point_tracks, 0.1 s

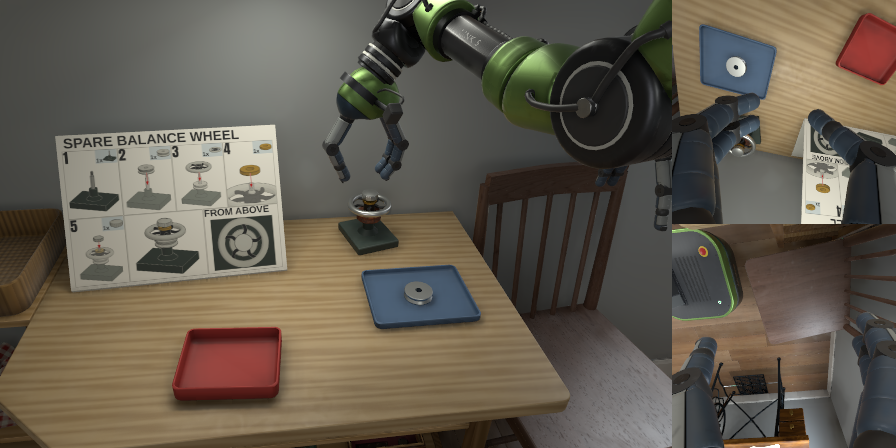R 498 -43 840, -2 85 53, -11 -53 84, 126, tips 0 -75 146, 12 74 147, -12 74 147. L 44 -83 767, -2 85 53, -95 15 -27, 45, tips 0 32 145, 12 -31 146, -12 -31 146. Base. Camera 640, 2 -85 -53
0: (656.8, 129.5, 0.777)
1: (660.1, 219.8, 0.779)
2: (606.6, 177.6, 0.902)
3: (0.000, -0.075, 0.146)
4: (0.012, 0.074, 0.147)
5: (-0.012, 0.074, 0.147)
10: (367.4, 91.6, 0.704)
11: (343.2, 171.4, 0.759)
12: (383.1, 166.2, 0.776)
13: (0.000, 0.032, 0.145)
14: (0.012, -0.031, 0.146)
15: (-0.012, -0.031, 0.146)
base: (0.000, 0.000, 0.000)

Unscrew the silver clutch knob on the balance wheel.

0: (656.9, 129.5, 0.777)
1: (660.1, 219.9, 0.779)
2: (606.7, 177.6, 0.902)
10: (369.3, 77.2, 0.709)
11: (344.1, 155.6, 0.770)
12: (386.3, 154.5, 0.776)
13: (0.000, 0.033, 0.145)
14: (0.012, -0.030, 0.147)
15: (-0.012, -0.030, 0.147)
